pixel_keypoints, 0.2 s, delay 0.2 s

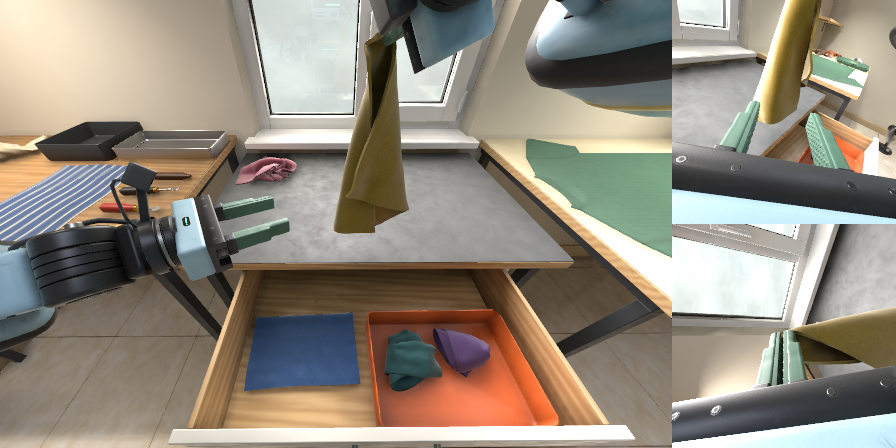R 65 -227 259, -9 -39 92, 43 81 39, 2. L -95 -14 338, 85 -28 46, 53 57 -63, 53. Base. Head 0 43. Camera 610, 0 -73 -68

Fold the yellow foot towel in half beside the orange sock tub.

R613116500552192503557219496 L345521500 B500500500
